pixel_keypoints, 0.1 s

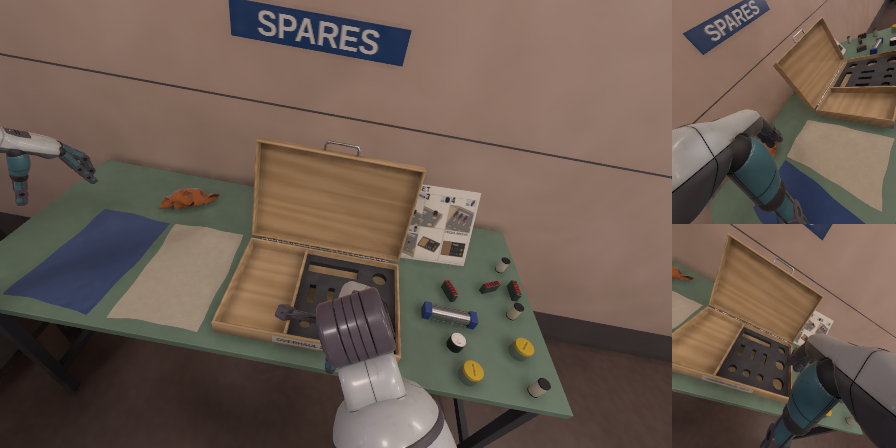R 16 214 634, -13 73 67, 35 -60 72, 119, tips 21 -14 152, 30 130 154, 6 130 155. L -682 -91 780, -13 73 68, -64 46 -61, 119, tips 21 14 152, 30 -130 154, 6 -130 154. Base. Camera 928, 13 -73 -67

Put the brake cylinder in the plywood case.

R517607500t500500500 L198378500t500500500 B510471508
